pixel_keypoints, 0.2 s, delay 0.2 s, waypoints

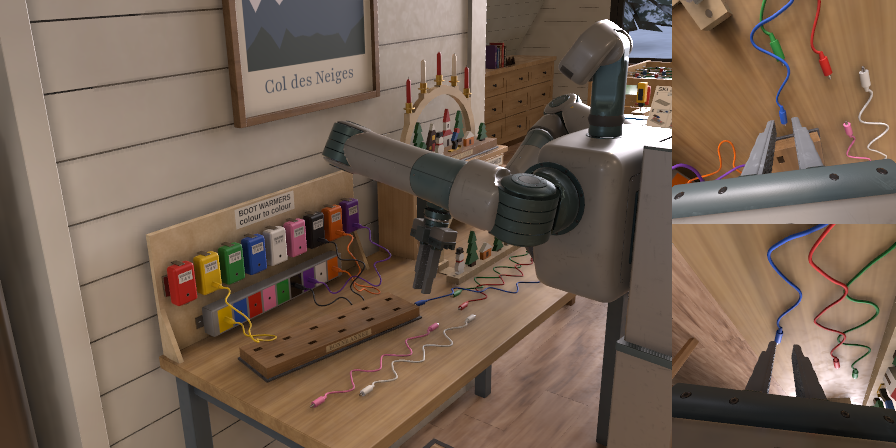R 564 104 1865, 50 73 46, -39 -28 88, 26. L 222 161 1756, -18 96 20, 49 26 -83, 26. Base. Camera 784, -5 -94 -32

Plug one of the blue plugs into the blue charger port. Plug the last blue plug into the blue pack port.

R692519500 L594536503 B500500500
